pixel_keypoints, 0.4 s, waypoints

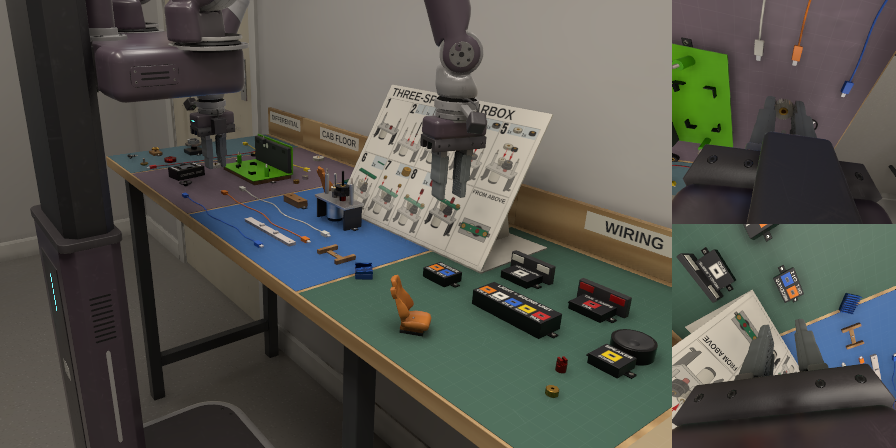R 189 -57 1023, -2 93 36, -94 11 -34, 29. L -296 -152 1493, 0 93 36, -81 21 -54, 23. Base. Camera 464, 1 -93 -36

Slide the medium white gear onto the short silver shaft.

R617342500623446500598450500 L387292466383370467396367465 B500500500
